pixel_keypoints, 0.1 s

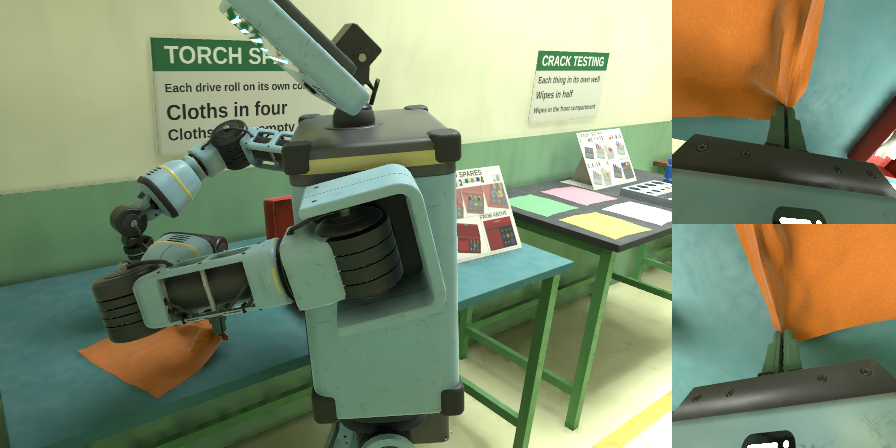R -428 180 1304, 24 90 36, -62 43 -66, 3. L -258 228 1181, 0 83 55, 63 -43 65, 2. Base. Camera 665, 4 -95 -32

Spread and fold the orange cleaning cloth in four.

R302550492330604500320615498 L371596492388647500378659498 B500500500
